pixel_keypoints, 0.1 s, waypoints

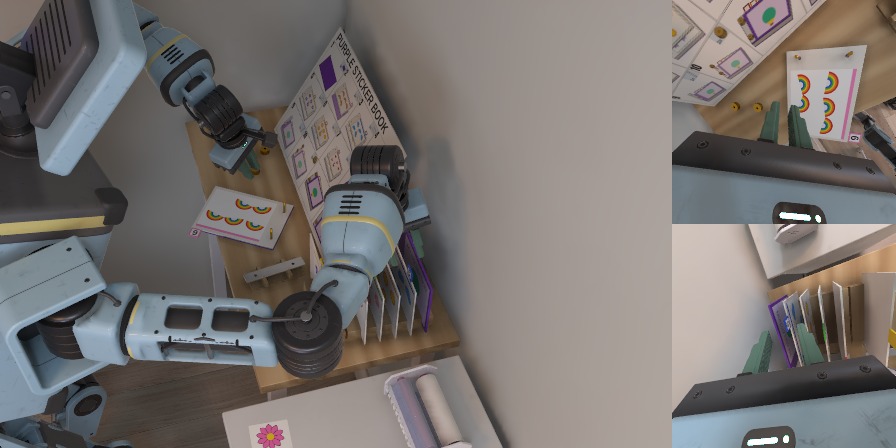R 121 51 1485, 27 67 69, -95 31 7, 36. L -175 -112 1762, 21 47 86, -52 79 -31, 13. Base. Camera 2154, 4 -68 -73

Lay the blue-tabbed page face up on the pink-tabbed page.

R562479505590544505559560502 L397368500410427500419409500 B500500500
